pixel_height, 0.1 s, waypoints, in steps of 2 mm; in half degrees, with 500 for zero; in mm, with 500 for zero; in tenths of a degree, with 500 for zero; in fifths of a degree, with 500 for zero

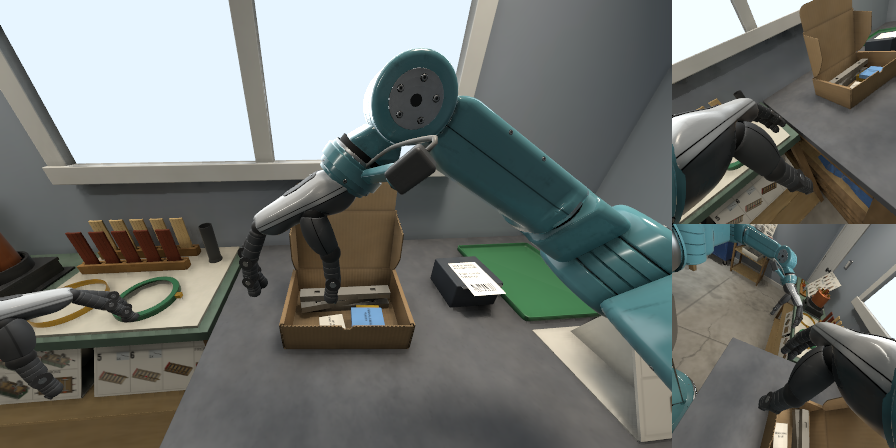R -50 190 194, -3 98 -18, -99 1 17, 74, tips 15 2 125, 21 92 126, 4 91 125. L -355 315 202, 38 93 2, -18 9 -98, 90, tips 15 6 125, 21 -99 126, 4 -100 126. Base. Head 0 29. Camera 1258, 0 48 88, 100 0 0

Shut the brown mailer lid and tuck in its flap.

R312218555493565538501t500500500i500500500m500500500 L180311463491485459506t500506499i500494498m500494500 B500499500 E503500
